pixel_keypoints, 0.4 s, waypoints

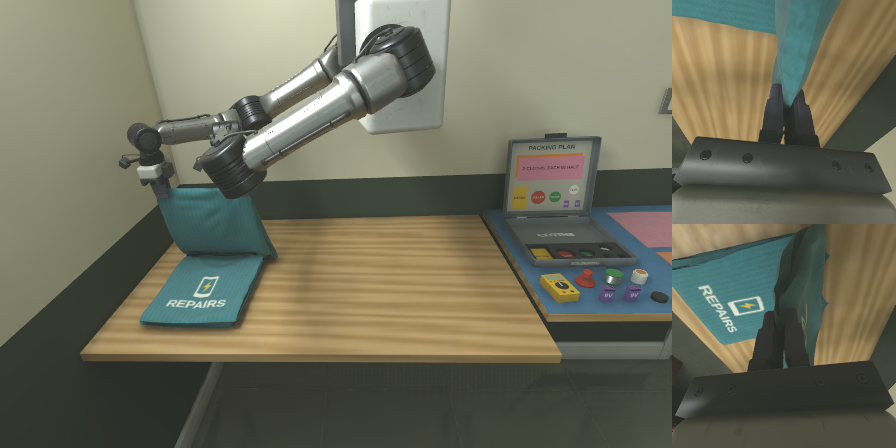R -514 -91 1167, 7 84 54, 7 -55 83, 7. L -278 -96 1145, 6 83 55, 7 -55 83, 6. Base. Camera 1497, -6 -89 -46

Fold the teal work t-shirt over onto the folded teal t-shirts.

R312410481324468486327464480 L395409484405463482402468488 B500500500
